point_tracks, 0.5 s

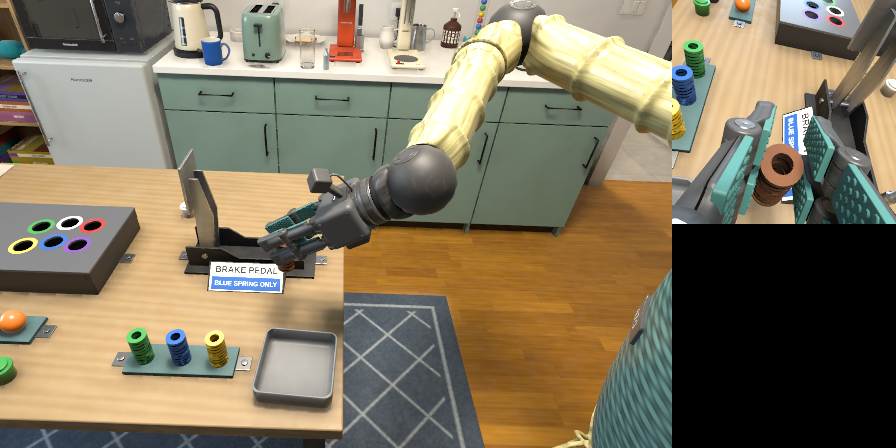R -83 26 629, -82 35 45, 18 -59 79, 24. Camera 1402, 3 -80 -60
0: (346.5, 211.2, 0.575)
1: (275.4, 249.4, 0.612)
2: (283.7, 231.2, 0.646)

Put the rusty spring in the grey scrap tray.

0: (365.3, 280.6, 0.529)
1: (288.5, 323.5, 0.558)
2: (289.2, 311.6, 0.574)
